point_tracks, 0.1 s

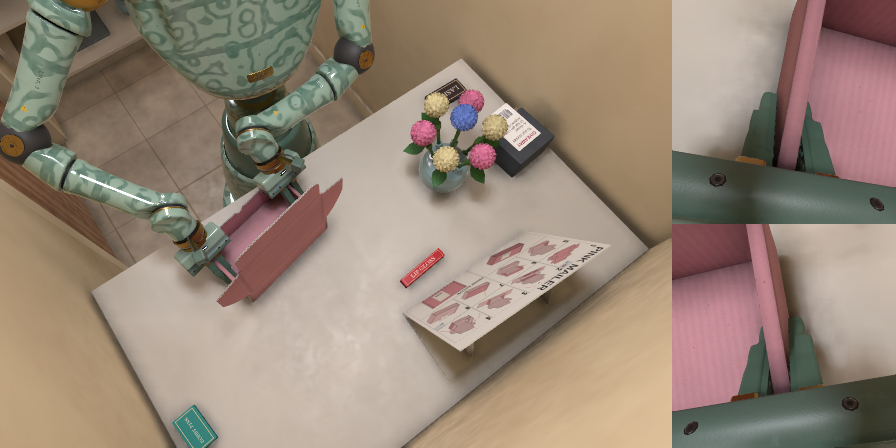R -246 116 1154, 45 66 60, -67 69 -26, 9. L -89 -52 1218, 41 67 62, -68 68 -28, 14. Base. Camera 1148, -1 -35 -94
0: (194.5, 240.4, 1.081)
1: (231.6, 269.4, 1.157)
2: (222.2, 278.7, 1.150)
10: (273.5, 164.7, 1.143)
11: (292.9, 206.2, 1.213)
12: (302.7, 196.9, 1.222)
base: (0.000, 0.000, 0.000)

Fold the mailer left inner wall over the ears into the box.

0: (194.1, 240.6, 1.082)
1: (231.6, 269.8, 1.157)
2: (223.2, 278.3, 1.150)
10: (274.3, 166.6, 1.149)
11: (295.3, 207.7, 1.217)
12: (304.9, 198.2, 1.226)
